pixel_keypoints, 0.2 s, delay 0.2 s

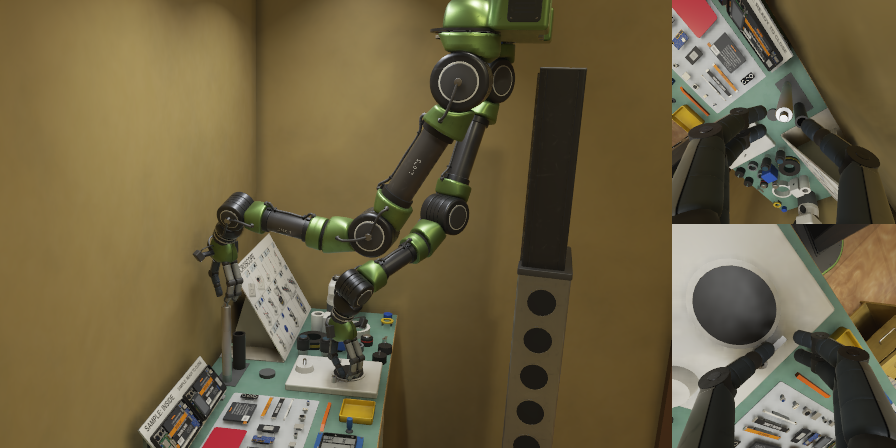R 28 384 1648, 13 99 5, 66 -5 -75, 20, tips 0 -19 146, 12 19 147, -12 18 146. L -285 178 1634, 1 98 20, -66 -15 74, 38, tips 0 28 146, 12 -27 147, -12 -27 147. Base. Camera 1591, 3 -97 -23

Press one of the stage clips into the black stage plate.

R508650489501713495518716503t500499500i500500500m500500500 L387534500383598500395606500t500500500i500500500m500500500 B500500500
